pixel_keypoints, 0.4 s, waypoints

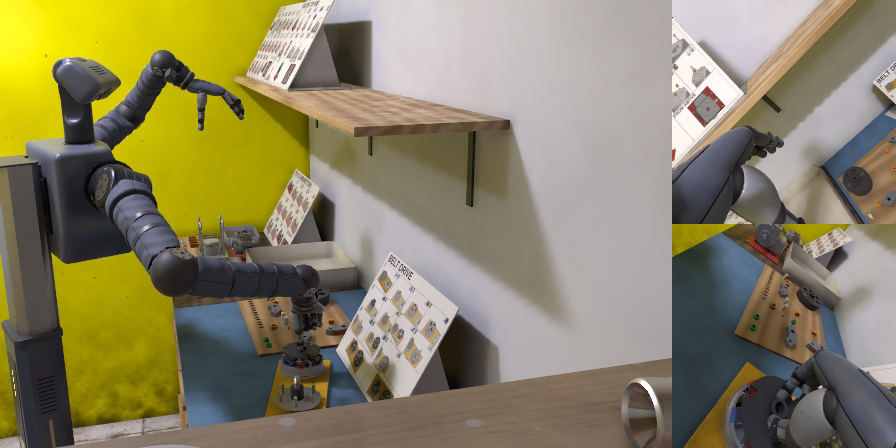R -85 287 1730, 1 97 26, 0 -26 97, 11, tips 15 26 124, 16 60 126, 7 45 63, -10 43 56, -22 42 51. L -329 -294 2046, 25 91 34, -96 28 -6, 96, tips 15 12 123, 21 -106 124, 4 -106 125, -13 -107 122, -28 -104 102. Camera 1609, -1 -97 -26

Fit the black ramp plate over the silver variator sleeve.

R463607500464678503464673496t501510498i502490497m500500500r500500500l500500500 L372284500
